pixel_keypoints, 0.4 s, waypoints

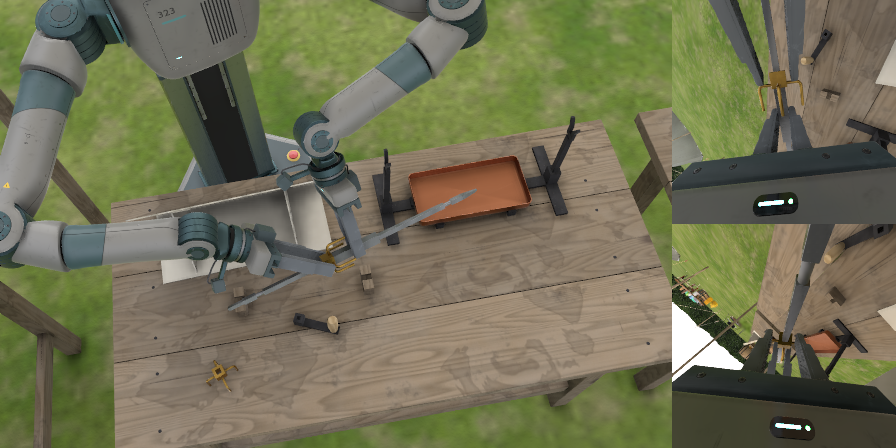R -25 78 1315, 86 21 46, -34 -42 84, 42. L 40 47 1329, 29 80 52, -35 -42 84, 18. Base. Camera 1492, -5 -44 -90

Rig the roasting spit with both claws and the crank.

R427538498488567497477545497 L501459498516530493520536504 B500500500
